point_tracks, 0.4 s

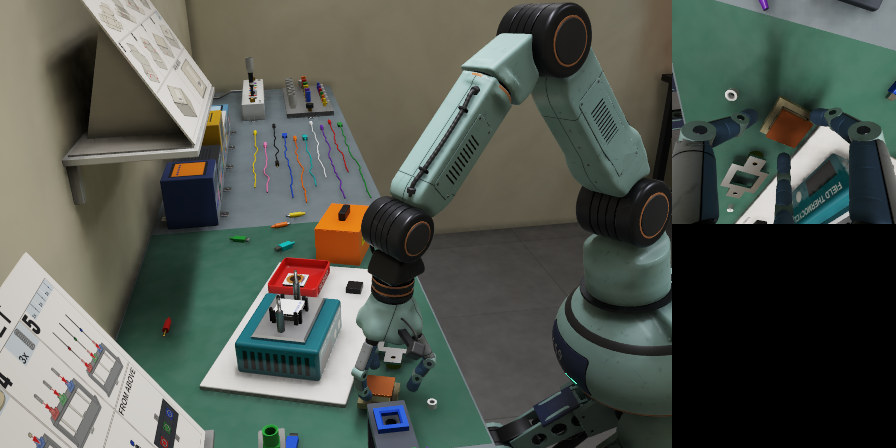R 73 233 981, -4 90 43, -98 -12 17, 67, tips 0 -42 146, 36 21 147, -36 21 147. Base. Camera 1469, -4 -91 -42
0: (389.4, 310.2, 0.929)
1: (412.4, 382.0, 0.974)
2: (355.1, 372.5, 0.989)
3: (0.000, -0.042, 0.146)
4: (0.036, 0.021, 0.147)
5: (-0.036, 0.021, 0.147)
base: (0.000, 0.000, 0.000)

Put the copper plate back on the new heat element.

0: (389.7, 316.4, 0.934)
1: (412.7, 387.6, 0.978)
2: (355.4, 378.0, 0.993)
3: (0.000, -0.041, 0.146)
4: (0.037, 0.021, 0.147)
5: (-0.036, 0.020, 0.147)
